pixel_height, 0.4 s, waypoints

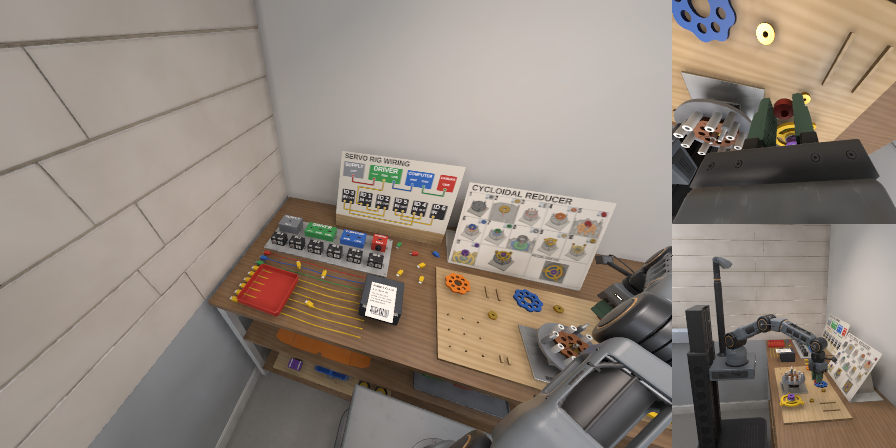R 713 581 298, -1 100 0, 99 1 15, 23. Base. Head 18 42. Camera 697, 0 67 74, 100 0 0

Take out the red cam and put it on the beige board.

R588321042500514499477 B500500500
